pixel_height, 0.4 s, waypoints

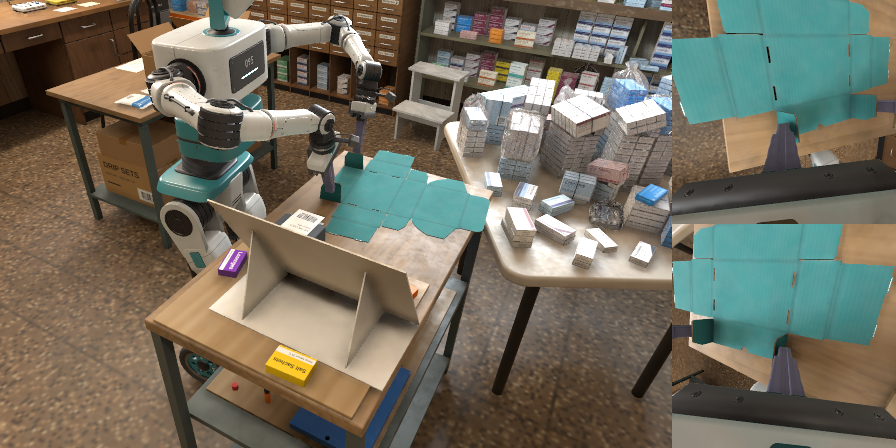R 6 754 1243, 12 94 31, -35 33 -88, 0. L 88 755 1459, -12 94 -31, -34 -34 -88, 0. Base. Camera 811, 2 58 82, 100 -3 0

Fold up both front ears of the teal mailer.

R334185042501500500501 L352162041499500500501 B500500500
